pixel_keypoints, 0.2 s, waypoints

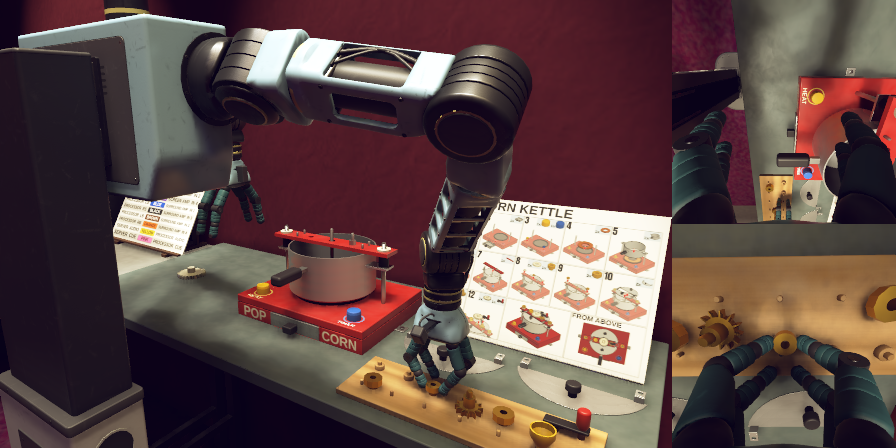R 170 257 813, 1 97 24, -81 -13 57, 20, tips 19 -17 131, 19 19 131, -19 15 131, -19 -16 131. L -218 -2 1025, 1 97 25, 58 -21 79, 112, tips 19 66 131, 19 -66 131, -19 -66 131, -19 66 131. Base. Camera 1301, -1 -97 -25

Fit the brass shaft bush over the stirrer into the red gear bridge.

R604620498607723504594717492t500511496i500483494m500487494r500514495 L392412501418488500371508500t500500500i500500500m500500500r500500500 B500500500
